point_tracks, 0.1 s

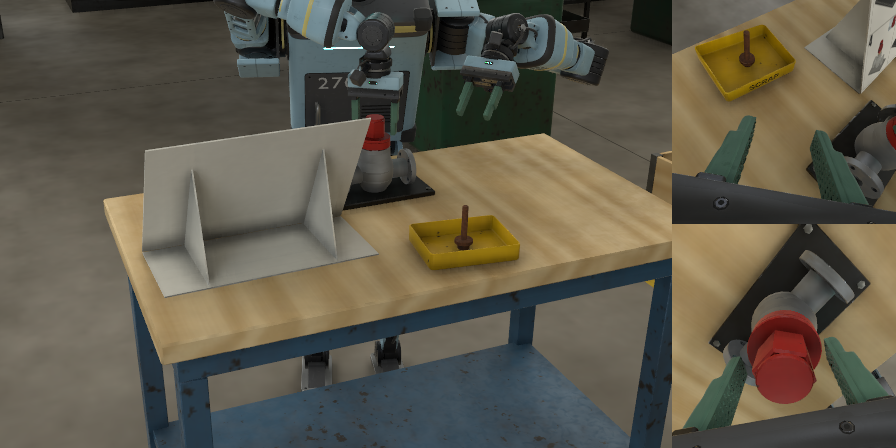R 85 -209 1986, 1 91 43, -97 -10 24, 70. L 291 -237 1928, -39 87 -30, -85 -21 48, 50. Base. Camera 807, -1 -91 -42
0: (374.6, 72.5, 1.935)
1: (394.6, 128.1, 1.976)
2: (353.9, 124.9, 1.997)
10: (492.5, 63.5, 1.964)
11: (458.1, 107.6, 1.945)
12: (488.9, 112.8, 1.911)
base: (0.000, 0.000, 0.000)

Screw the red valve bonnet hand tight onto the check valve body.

0: (374.4, 66.7, 1.930)
1: (394.5, 122.5, 1.970)
2: (353.7, 119.5, 1.992)
10: (492.6, 63.5, 1.965)
11: (458.2, 107.6, 1.945)
12: (489.1, 112.8, 1.911)
